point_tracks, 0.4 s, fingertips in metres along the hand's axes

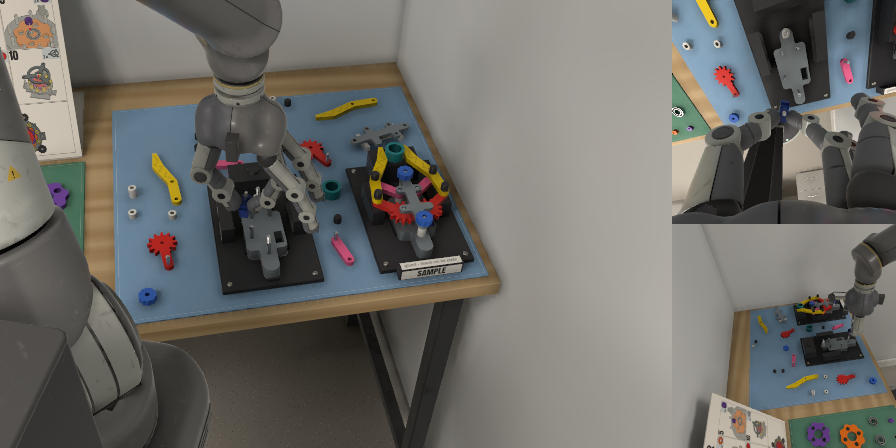R -124 -35 1028, -5 70 71, 99 10 -3, 7, tips 0 -17 175, 30 95 176, 0 13 177, -30 94 176. Base. Camera 1658, 5 -70 -71
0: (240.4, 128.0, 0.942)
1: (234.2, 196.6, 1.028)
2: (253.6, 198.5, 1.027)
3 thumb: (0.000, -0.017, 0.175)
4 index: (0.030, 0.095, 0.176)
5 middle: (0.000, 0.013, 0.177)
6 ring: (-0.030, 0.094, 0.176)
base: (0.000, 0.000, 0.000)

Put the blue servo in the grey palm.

0: (275.3, 151.5, 1.010)
1: (269.9, 216.2, 1.093)
2: (283.3, 213.7, 1.098)
3 thumb: (0.000, -0.007, 0.171)
4 index: (0.030, 0.096, 0.176)
5 middle: (0.000, -0.003, 0.171)
6 ring: (-0.030, 0.095, 0.176)
